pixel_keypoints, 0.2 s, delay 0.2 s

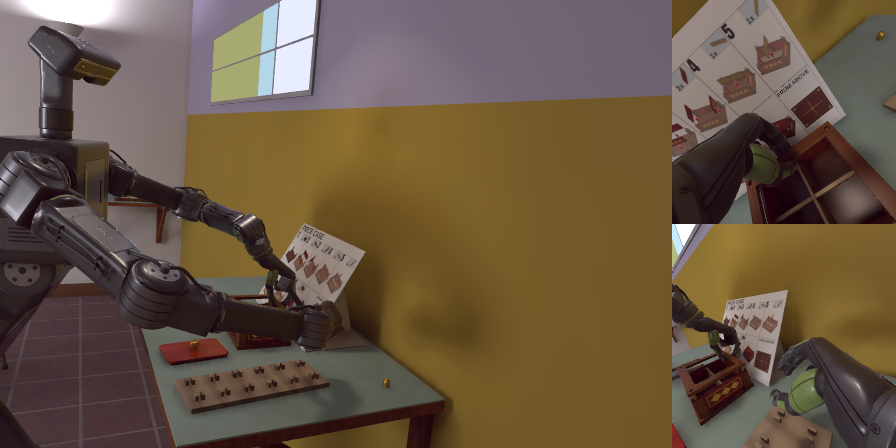R -64 230 1164, -44 44 78, 71 -37 60, 30, tips 15 25 124, 24 70 126, 6 70 126, -10 40 66, -22 39 60. L -158 218 1407, -13 99 7, -93 -10 -35, 13, tips 16 -32 125, 21 -61 125, 3 -59 126, -10 -40 66, -22 -39 60. Base. Camera 535, 10 -98 -15

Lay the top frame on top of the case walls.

R494624500462657498480640502t500500500i500500500m500500500r500500499l500500500 L447554501438618502446619499t501484496i500508497m501506498r500500500l500500500 B500500500
